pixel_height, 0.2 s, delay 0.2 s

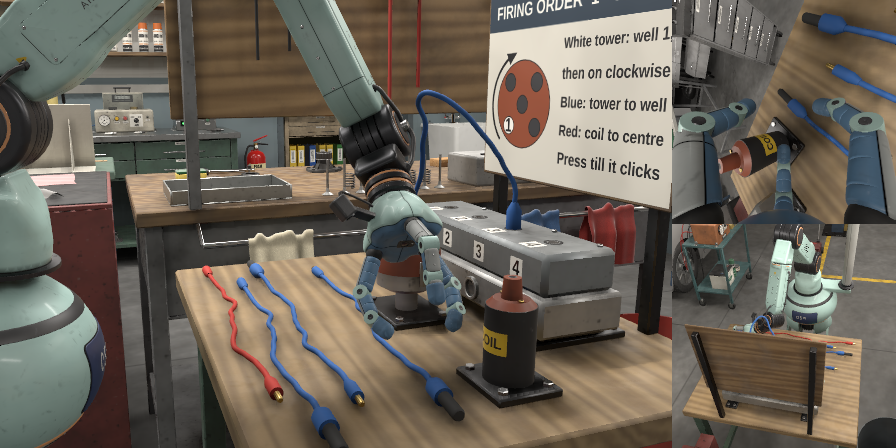R 94 241 669, 17 69 -71, -16 73 67, 73, tips 0 -44 147, 39 23 147, -38 22 147. Base. Camera 326, 0 21 98, 100 1 0

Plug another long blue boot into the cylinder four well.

R429344053498500499501t500500500i500500500m500500500 B500500500
